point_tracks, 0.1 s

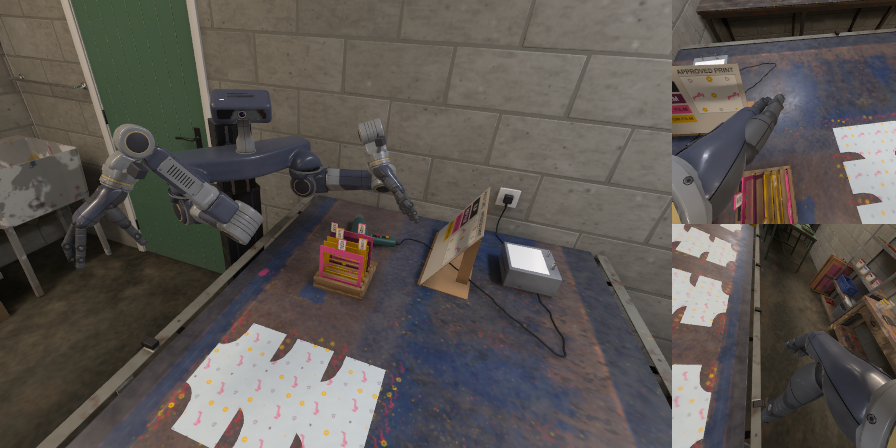R -474 58 698, 8 89 44, -75 35 -57, 96, tips 15 -12 123, 21 106 124, 4 106 125, -13 107 122, -28 104 102. L 132 -31 955, -37 93 3, -93 -37 -4, 30, tips 55 -104 74, 27 -143 97, 5 -154 102, -17 -144 100, -39 -120 89. Base. Camera 790, 5 -86 -51
0: (87.1, 197.6, 0.645)
1: (140.4, 239.8, 0.731)
2: (78.2, 261.7, 0.666)
3: (0.015, -0.012, 0.123)
4: (0.021, 0.106, 0.124)
5: (0.004, 0.106, 0.125)
6: (-0.013, 0.107, 0.122)
7: (-0.028, 0.104, 0.102)
10: (396.1, 173.3, 0.951)
11: (372.6, 209.0, 0.954)
12: (388.6, 215.3, 0.956)
13: (0.055, -0.104, 0.074)
14: (0.027, -0.143, 0.097)
15: (0.005, -0.154, 0.102)
16: (-0.017, -0.144, 0.100)
17: (-0.039, -0.120, 0.089)
base: (0.000, 0.000, 0.000)

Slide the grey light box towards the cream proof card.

0: (87.3, 197.5, 0.645)
1: (140.4, 239.8, 0.731)
2: (78.2, 261.6, 0.666)
10: (403.9, 168.4, 0.998)
11: (380.8, 201.3, 0.989)
12: (395.9, 208.1, 0.993)
13: (0.056, -0.103, 0.075)
16: (-0.017, -0.146, 0.097)
17: (-0.040, -0.122, 0.085)
